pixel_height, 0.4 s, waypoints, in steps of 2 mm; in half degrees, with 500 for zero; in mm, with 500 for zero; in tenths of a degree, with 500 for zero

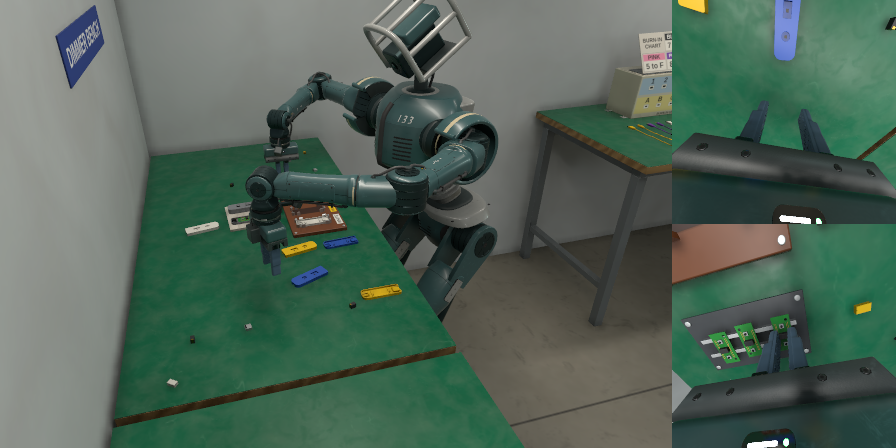R -199 731 1578, -1 100 0, -97 -1 -25, 12. L -165 668 972, 0 100 0, 48 0 -88, 43. Base. Camera 1560, -1 50 87, 100 2 0

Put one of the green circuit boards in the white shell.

R281172430500490500495 L271263446500501501500 B500500500
